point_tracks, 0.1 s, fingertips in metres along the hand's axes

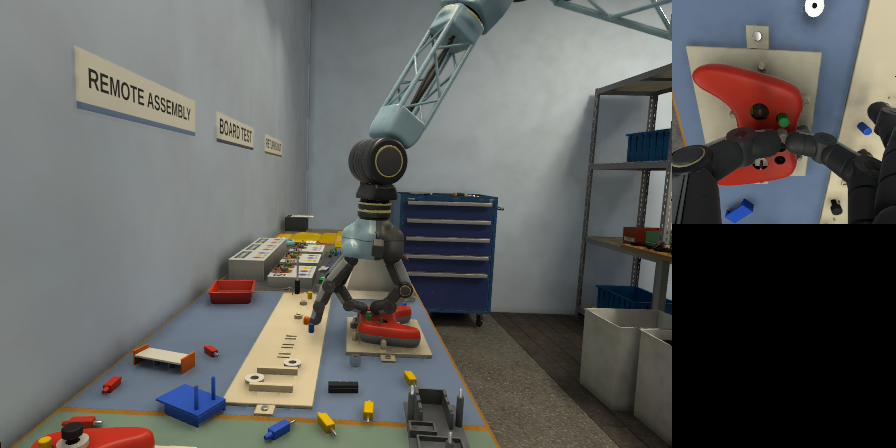R 60 163 815, -5 99 12, -100 -5 4, 3, tips 0 -15 157, 30 94 176, 0 11 160, -30 94 176. Camera 1103, 3 -99 -11
0: (371.1, 247.3, 0.801)
1: (373.5, 311.6, 0.815)
2: (361.0, 310.8, 0.815)
3 thumb: (0.000, -0.015, 0.157)
4 index: (0.030, 0.094, 0.176)
5 middle: (0.000, 0.011, 0.160)
6 ring: (-0.030, 0.094, 0.176)

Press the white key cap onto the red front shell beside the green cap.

0: (371.4, 249.6, 0.802)
1: (373.1, 313.7, 0.815)
2: (362.3, 313.1, 0.816)
3 thumb: (0.000, -0.010, 0.155)
4 index: (0.030, 0.095, 0.176)
5 middle: (0.000, 0.003, 0.156)
6 ring: (-0.030, 0.095, 0.176)
